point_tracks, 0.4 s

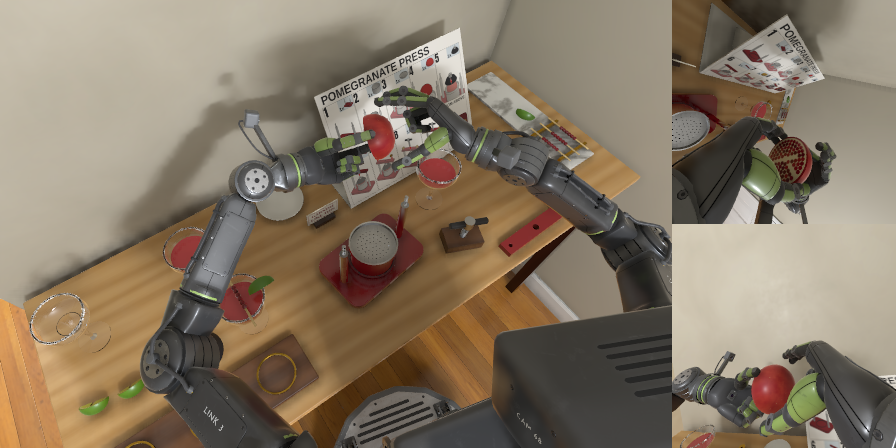R 95 -157 720, -92 21 34, -26 -96 -11, 96, tips 15 -9 124, 24 103 125, 7 103 125, -10 40 66, -21 39 59. L 61 -151 730, 93 -29 -24, -21 12 -97, 69, tips 16 -7 125, 24 -91 126, 6 -91 125, -10 -43 56, -22 -41 51. Base. Camera 915, -2 -50 -87
0: (460.2, 111.3, 0.679)
1: (397.9, 165.0, 0.726)
2: (381.3, 99.2, 0.714)
3: (0.015, -0.009, 0.124)
4: (0.024, 0.103, 0.125)
5: (0.007, 0.103, 0.125)
6: (-0.010, 0.040, 0.066)
7: (-0.021, 0.039, 0.059)
10: (307.4, 159.3, 0.759)
11: (366.1, 135.1, 0.687)
12: (372.9, 139.1, 0.774)
13: (0.016, -0.007, 0.125)
14: (0.024, -0.091, 0.126)
15: (0.006, -0.091, 0.125)
16: (-0.010, -0.043, 0.056)
17: (-0.022, -0.041, 0.051)
base: (0.000, 0.000, 0.000)

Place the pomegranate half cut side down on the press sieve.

0: (453.7, 113.5, 0.683)
1: (392.2, 166.6, 0.730)
2: (375.6, 101.5, 0.718)
3: (0.015, -0.010, 0.124)
6: (-0.010, 0.040, 0.065)
10: (307.5, 159.2, 0.759)
11: (366.8, 135.4, 0.694)
12: (372.5, 138.7, 0.767)
13: (0.016, -0.021, 0.124)
14: (0.024, -0.083, 0.126)
15: (0.006, -0.085, 0.125)
16: (-0.010, -0.044, 0.055)
17: (-0.021, -0.041, 0.051)
